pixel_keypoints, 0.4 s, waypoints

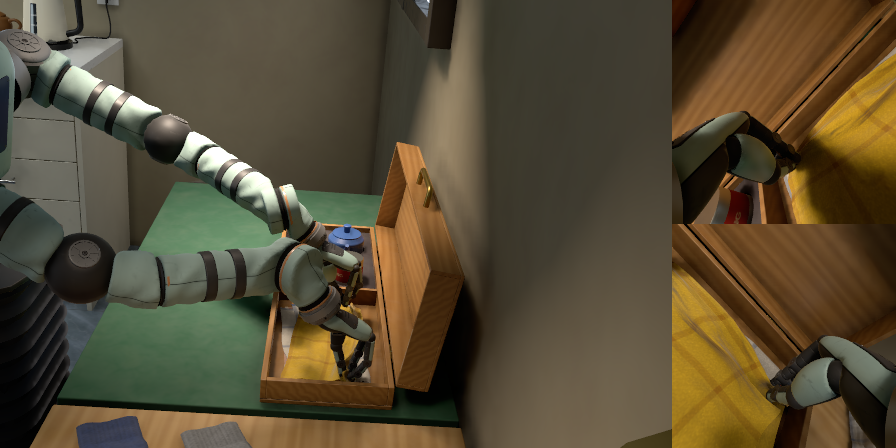R 21 225 1160, -7 92 39, 100 6 4, 0, tips 12 30 106, 17 42 105, 2 41 106. L 14 135 1337, 6 91 40, -100 6 2, 0, tips 11 -39 102, 20 -41 105, 2 -43 105. Base. Camera 1483, 8 -91 -40

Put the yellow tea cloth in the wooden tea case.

R519615500t503519493i500490496m501494496 Lt500500500i499500500m500501500 B500500500
